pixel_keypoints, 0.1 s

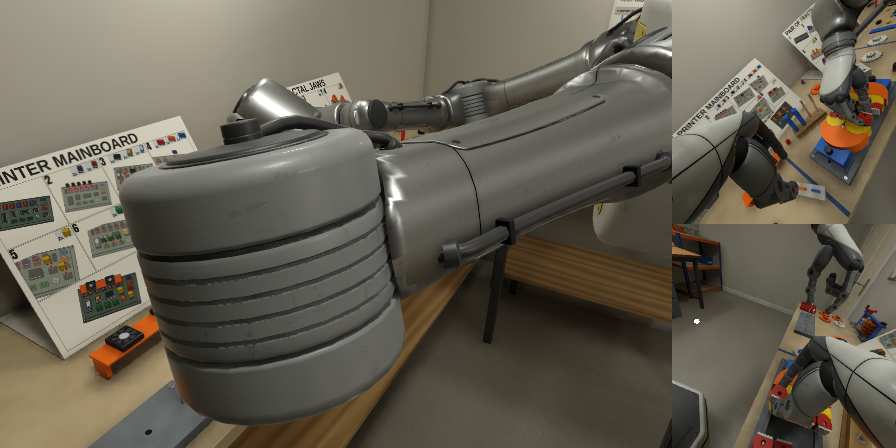R 1 51 884, 25 93 26, -56 36 -74, 8, tips 16 32 134, 17 65 136, 7 49 68, -11 46 61. L -112 33 712, 0 89 45, 56 37 -74, 21, tips 14 -25 134, 17 -77 136, 7 -47 80, -11 -44 71. Base. Camera 533, 0 -89 -45

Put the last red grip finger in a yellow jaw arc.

R482446502503539499497546506t501508498i501492498m500500500r500500501 L413414500t500500500i500499500m500500500r500500499 B500500500
